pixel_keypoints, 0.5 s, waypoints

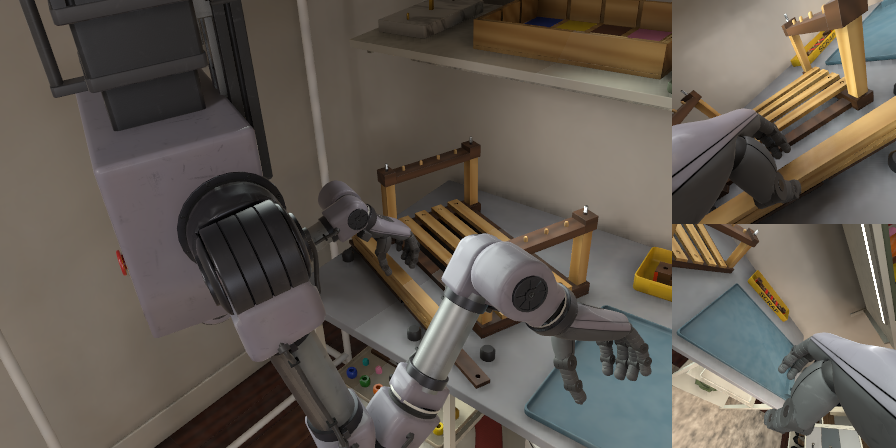R 342 205 824, 31 92 23, 82 -38 43, 52, tips 15 13 125, 24 80 126, 5 80 126, -14 80 122, -35 81 110. L 140 93 1393, 17 86 48, -90 33 -27, 39, tips 15 -20 124, 23 -73 126, 5 -74 125, -13 -73 121, -34 -74 110. Base. Camera 924, -11 -84 -54

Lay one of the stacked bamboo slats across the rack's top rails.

R737609500738752499775710501t500500500i500500500m500500500r500500500l500500500 L556505509553579510572568507t500492500i499508500m500507500r501507500l501504499 B500500500
